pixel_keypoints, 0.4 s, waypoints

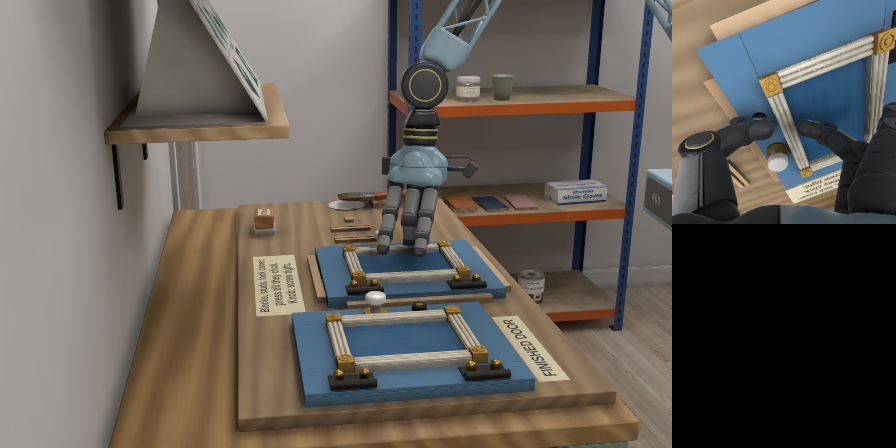R 140 35 1417, -4 99 15, -27 13 -95, 27, tips 0 -24 154, 30 125 157, 0 26 160, -30 124 157. Base. Camera 507, -1 -95 -30

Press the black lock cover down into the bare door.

R581416498582513512572522475t500459519i500500500m500517512r500500500 B500500501
